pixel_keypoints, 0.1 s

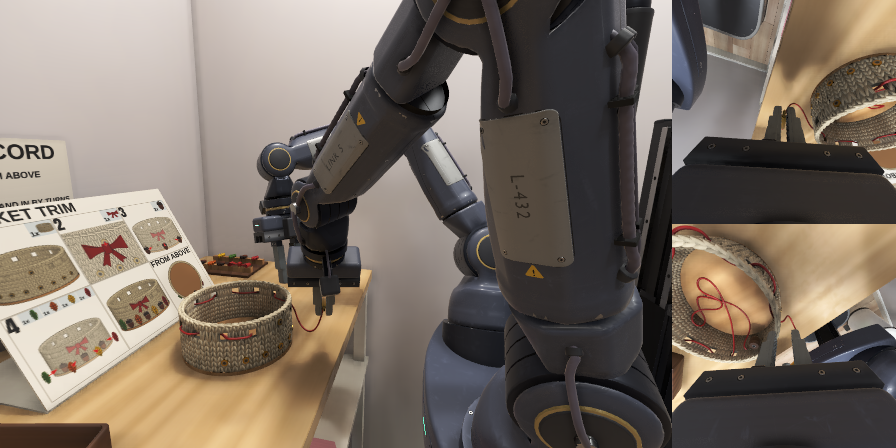R -90 102 661, 12 99 3, 79 -11 60, 21. L -21 144 581, -2 80 59, -100 0 -3, 7. Base. Camera 347, 1 -98 -20

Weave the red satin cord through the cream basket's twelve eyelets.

R466491498461585479482581461 L487545499481622500493622499 B500500500
